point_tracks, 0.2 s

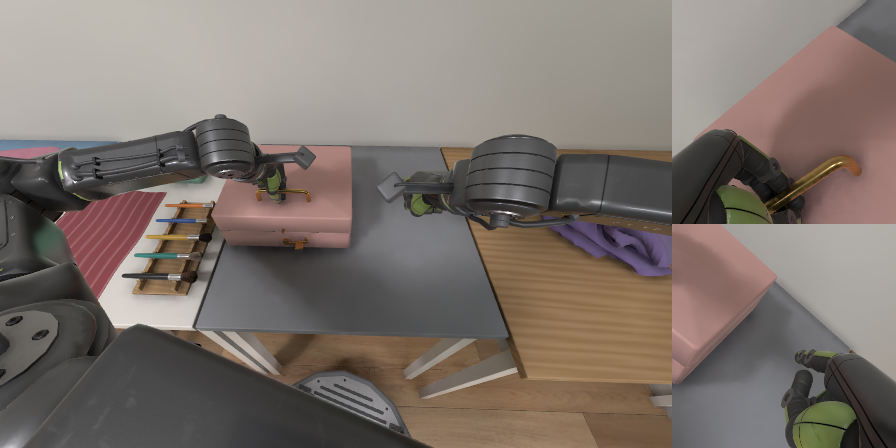R 140 -4 455, 0 62 79, -4 -79 61, 0, tips 28 83 84, 25 130 111, 5 40 64, -9 37 59, -21 38 54. L -127 -59 558, 1 63 78, -3 78 -63, 0, tips 16 -43 124, 24 -53 126, 6 -51 124, -10 -42 60, -22 -40 55. Base. Head 19 52. Camera 535, 0 -62 -78
0: (434.2, 167.9, 0.360)
1: (414.9, 225.2, 0.449)
2: (412.3, 216.4, 0.461)
3: (0.028, 0.083, 0.084)
4: (0.025, 0.130, 0.111)
5: (0.005, 0.040, 0.064)
6: (-0.009, 0.037, 0.059)
7: (-0.021, 0.038, 0.054)
10: (264.7, 149.3, 0.465)
11: (276.0, 199.3, 0.552)
12: (277.6, 192.8, 0.565)
13: (0.016, -0.043, 0.124)
14: (0.024, -0.053, 0.126)
15: (0.006, -0.051, 0.124)
16: (-0.010, -0.042, 0.060)
17: (-0.022, -0.040, 0.055)
base: (0.000, 0.000, 0.000)
head: (0.340, 0.901)

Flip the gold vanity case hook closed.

0: (394.8, 192.8, 0.372)
1: (383.6, 244.0, 0.460)
2: (380.8, 235.0, 0.472)
4: (0.026, 0.131, 0.109)
5: (0.006, 0.040, 0.064)
6: (-0.010, 0.037, 0.059)
7: (-0.020, 0.038, 0.055)
10: (264.6, 149.5, 0.465)
11: (276.0, 199.4, 0.552)
12: (277.6, 192.9, 0.564)
13: (0.015, -0.044, 0.123)
14: (0.023, -0.051, 0.125)
15: (0.006, -0.050, 0.124)
17: (-0.021, -0.040, 0.055)
head: (0.338, 0.900)
